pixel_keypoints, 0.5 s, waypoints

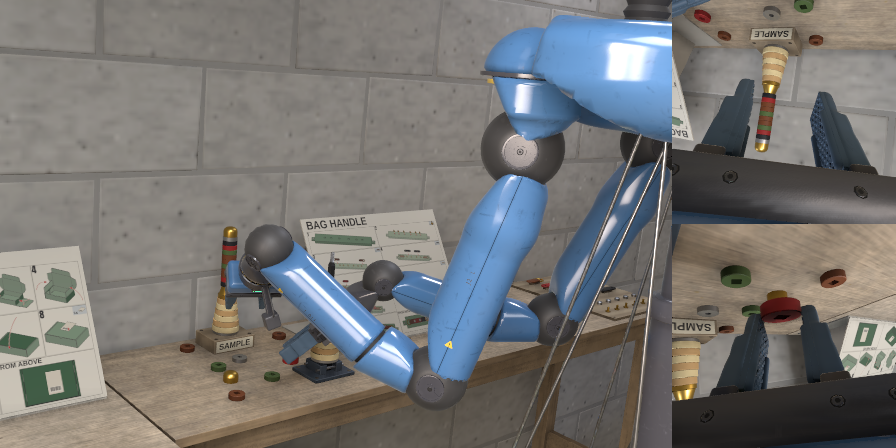R -86 238 1517, -77 61 20, -10 19 -98, 30. L -161 135 1443, -26 44 86, -96 -2 -27, 49. Base. Camera 622, 8 -98 -20

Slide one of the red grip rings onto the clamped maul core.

R528482509484535513478541517 L421573500390611500428611500 B500500500
